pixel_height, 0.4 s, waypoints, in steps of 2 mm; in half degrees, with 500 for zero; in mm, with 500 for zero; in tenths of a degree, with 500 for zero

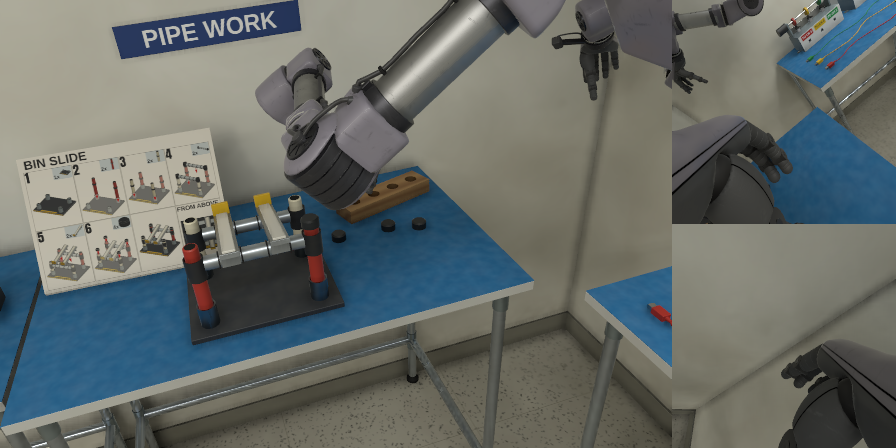R 570 458 1271, 20 98 -2, 32 -4 95, 96, tips 15 -12 123, 26 105 124, 5 106 125, -16 106 122, -40 102 103. L -15 491 917, 0 100 0, -98 0 -20, 49, tips 15 -15 125, 23 -78 126, 5 -79 126, -11 -40 66, -27 -38 59. Base. Camera 1558, -5 53 85, 100 9 0

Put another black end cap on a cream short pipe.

R592085549500500500500 L390190499500467501501t500500500i500500500m500500500r500500500l500500500 B500500500
